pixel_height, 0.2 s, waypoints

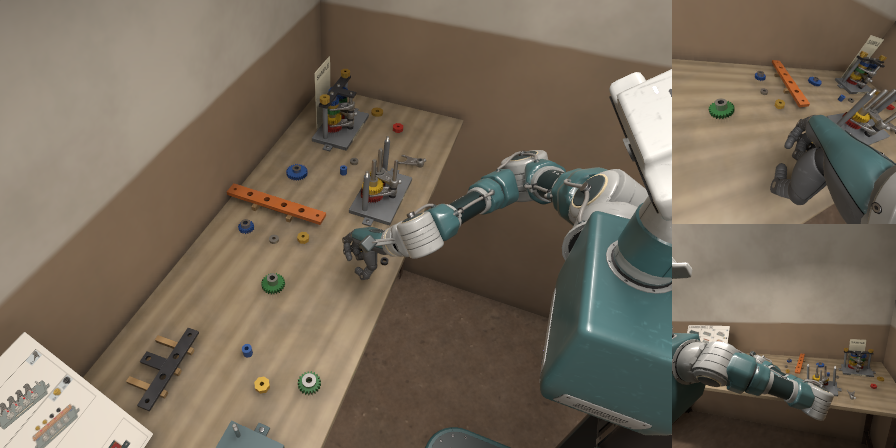R 37 873 663, -31 94 -15, -45 -1 89, 13, tips 17 27 106, 18 67 107, 6 43 74, -10 40 66, -21 39 60. Base. Camera 924, 0 74 67, 100 0 0

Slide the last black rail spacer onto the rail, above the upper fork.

R353266050500500500501t500500499i500500500m500500500r500500500l500500500 B466463497
